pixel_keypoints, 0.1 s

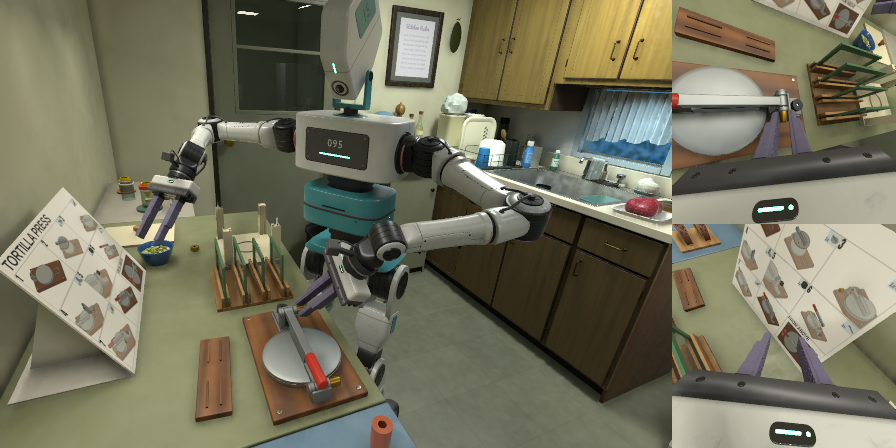R -485 30 946, -28 89 -36, -94 -18 30, 49. L -72 185 812, -66 59 47, -31 -78 55, 17. Base. Camera 1398, 5 -93 -37

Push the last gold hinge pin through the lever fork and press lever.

R335457500 L502580500464607504470635496 B500500500
